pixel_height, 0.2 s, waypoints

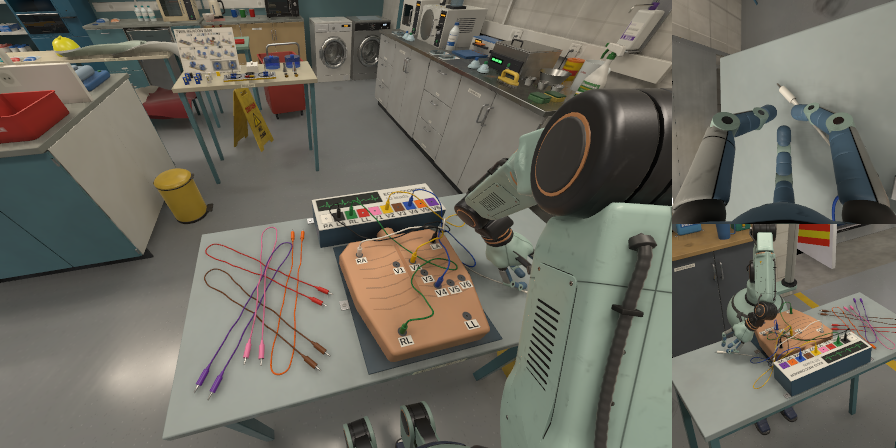R 474 541 339, 65 71 -26, -66 70 26, 21, tips 0 -18 147, 16 9 147, -16 9 146. Base. Head -13 46. Camera 587, 0 72 70, 100 0 0

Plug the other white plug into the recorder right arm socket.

R526278045500501500501t500501500i500500500m500500500 B500500500 E500500
